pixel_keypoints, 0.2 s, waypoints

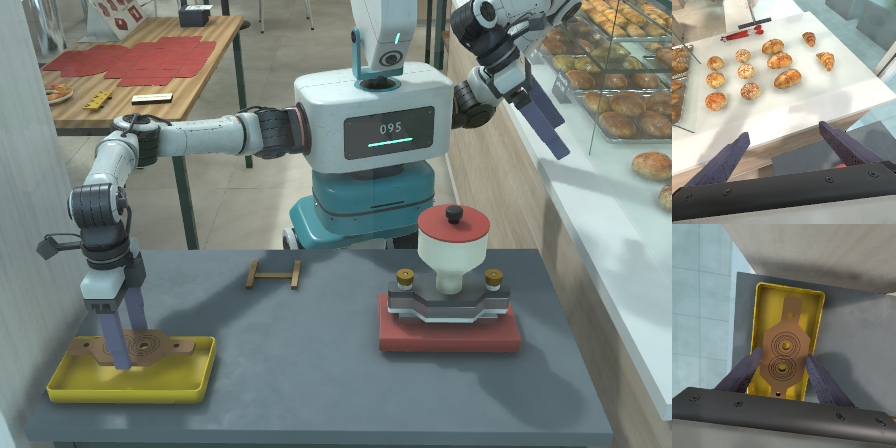R -335 195 1079, 3 85 52, 4 -52 85, 79. L 400 -161 1185, 65 71 27, -22 51 -83, 128. Base. Camera 788, -3 -85 -52

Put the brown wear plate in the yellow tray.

R283604507290718512305665502 L682289500722391500717343500 B500500500
